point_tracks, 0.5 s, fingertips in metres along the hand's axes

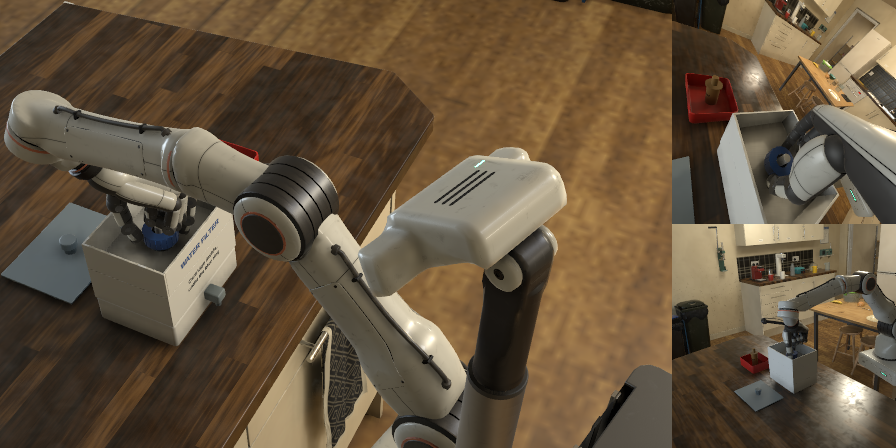R -283 7 1569, 0 70 71, 96 -19 19, 33, tips 23 30 177, 21 104 178, 9 64 89, -15 61 79, -31 60 73. Base. Camera 1279, 0 -70 -71
0: (147.9, 172.0, 1.484)
1: (141.5, 230.8, 1.564)
2: (174.6, 224.4, 1.574)
3 thumb: (0.023, 0.030, 0.177)
4 index: (0.021, 0.104, 0.178)
5 middle: (0.009, 0.064, 0.089)
6 ring: (-0.015, 0.061, 0.079)
7 little: (-0.031, 0.060, 0.073)
base: (0.000, 0.000, 0.000)

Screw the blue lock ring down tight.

0: (147.3, 172.0, 1.483)
1: (148.2, 239.9, 1.549)
2: (168.0, 215.9, 1.586)
3 thumb: (0.022, 0.024, 0.177)
4 index: (0.021, 0.108, 0.178)
5 middle: (0.009, 0.061, 0.100)
6 ring: (-0.015, 0.059, 0.085)
7 little: (-0.031, 0.057, 0.081)
